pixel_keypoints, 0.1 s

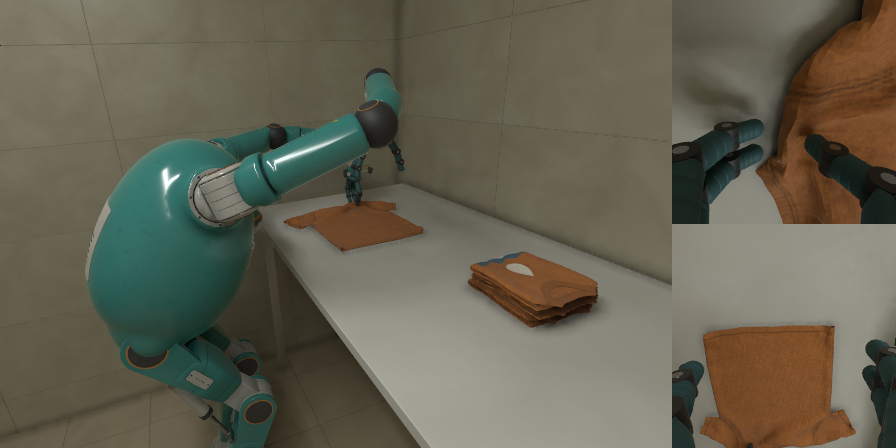R 121 -155 1119, 4 94 34, -91 17 -36, 126, tips 0 -76 145, 12 74 146, -12 74 147. L 76 -95 1596, 5 93 35, 33 32 -89, 33, tips 0 25 145, 12 -24 146, -12 -25 146. Base. Camera 490, -5 -94 -34

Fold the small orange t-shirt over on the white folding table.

Rt500500500i500500500m500500500 L517417499520463495514457502t500509500i500491500m500491500 B500500500
